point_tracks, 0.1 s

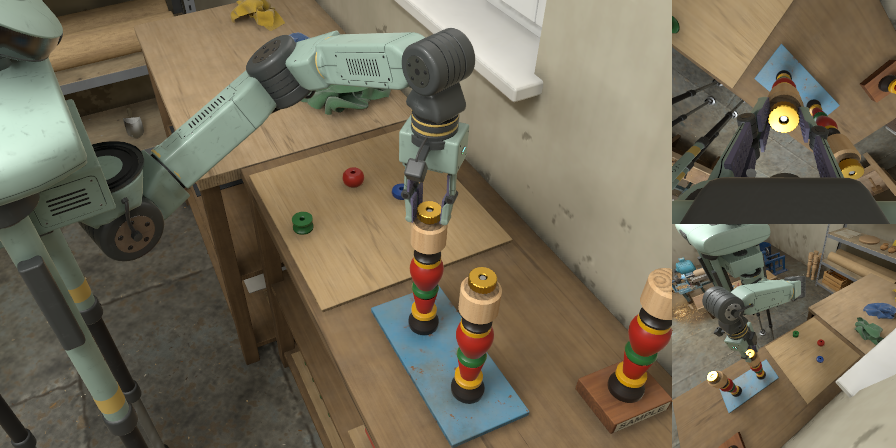R 142 -24 984, 6 73 68, 90 26 -35, 36. Base. Camera 953, -6 -73 -68
0: (432.7, 142.7, 0.902)
1: (411.5, 202.8, 0.994)
2: (447.1, 212.0, 0.974)
base: (0.000, 0.000, 0.000)

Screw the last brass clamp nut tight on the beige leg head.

0: (433.1, 143.8, 0.902)
1: (418.9, 200.6, 0.998)
2: (440.6, 216.5, 0.970)
